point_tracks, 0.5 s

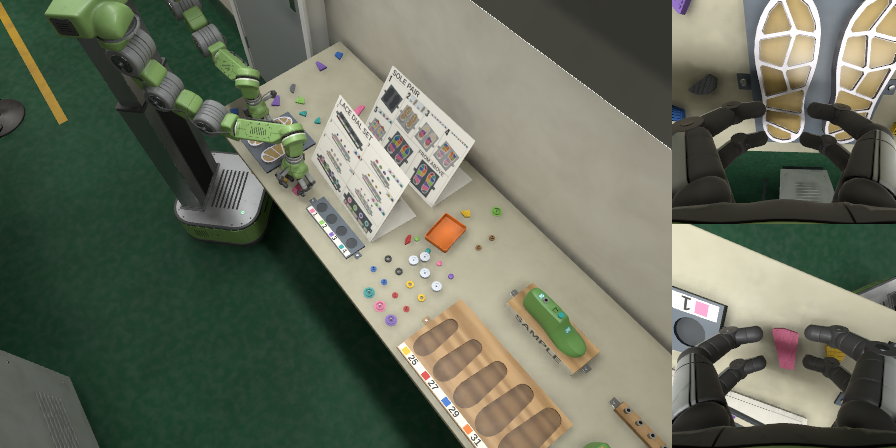R -147 -131 1867, -3 61 79, -83 -45 32, 40, tips 18 -28 131, 18 28 131, -18 28 131, -18 -28 131. L -282 -373 1968, 8 47 88, 58 69 -42, 40, tips 18 30 131, 18 -26 129, -18 -25 130, -18 26 130. Base. Camera 1593, -8 -47 -88
0: (293.4, 163.8, 1.773)
1: (301.3, 190.5, 1.858)
2: (288.1, 183.6, 1.877)
3: (0.018, -0.028, 0.131)
4: (0.018, 0.028, 0.131)
5: (-0.018, 0.028, 0.131)
6: (-0.018, -0.028, 0.131)
10: (254.8, 104.5, 1.863)
11: (265.6, 130.5, 1.955)
12: (257.5, 120.9, 1.981)
13: (0.018, 0.030, 0.131)
14: (0.018, -0.026, 0.129)
15: (-0.018, -0.025, 0.130)
16: (-0.018, 0.026, 0.130)
base: (0.000, 0.000, 0.000)

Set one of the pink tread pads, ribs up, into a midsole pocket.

0: (293.5, 167.9, 1.798)
1: (301.6, 193.9, 1.883)
2: (288.2, 187.6, 1.901)
3: (0.018, -0.027, 0.131)
10: (254.8, 104.6, 1.862)
11: (265.8, 130.7, 1.955)
12: (257.3, 120.7, 1.981)
13: (0.018, 0.028, 0.130)
14: (0.018, -0.029, 0.130)
15: (-0.018, -0.029, 0.130)
16: (-0.018, 0.028, 0.130)
